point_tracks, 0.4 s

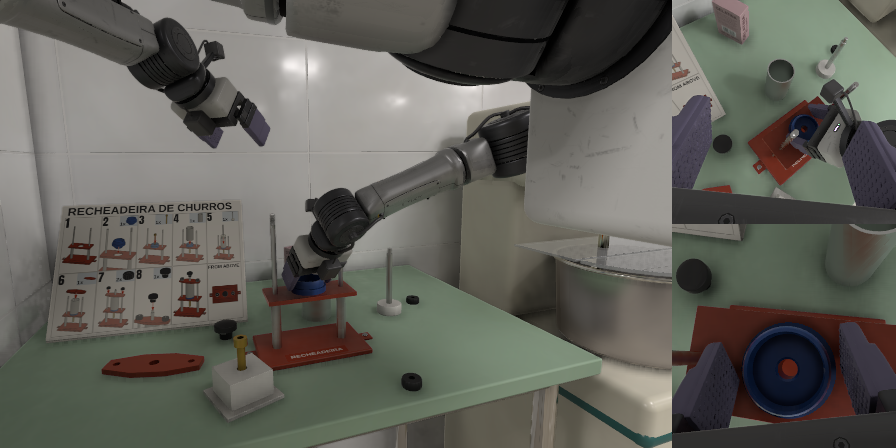R -55 100 755, -37 64 67, 83 -10 55, 73. L -171 -154 668, 38 44 82, 89 6 -45, 94. Base. Camera 1174, -1 -99 -15
0: (328.9, 236.3, 0.674)
1: (285.4, 278.5, 0.730)
2: (326.8, 270.5, 0.780)
10: (187.9, 82.5, 0.570)
11: (262.7, 131.9, 0.642)
12: (211.1, 135.0, 0.693)
base: (0.000, 0.000, 0.000)

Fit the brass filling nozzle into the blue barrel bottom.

0: (337.2, 223.0, 0.626)
1: (292.2, 269.5, 0.680)
2: (325.0, 262.5, 0.725)
10: (187.9, 82.5, 0.570)
11: (262.8, 131.9, 0.642)
12: (211.1, 135.0, 0.693)
